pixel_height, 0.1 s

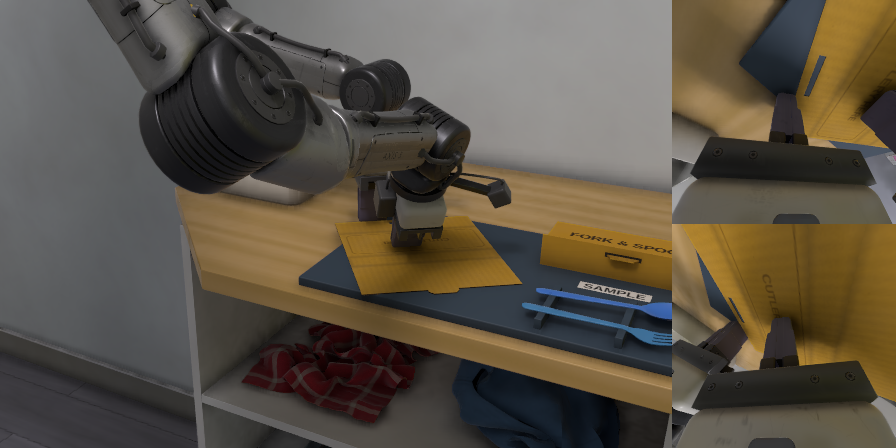R 91 394 930, -6 88 47, 13 47 -87, 0. L 50 397 1025, -1 100 3, 14 3 -99, 0. Base. Camera 421, 0 38 93, 100 0 0

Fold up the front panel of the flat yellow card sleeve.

R405239022500500500500 L371209027500500500501 B500500500
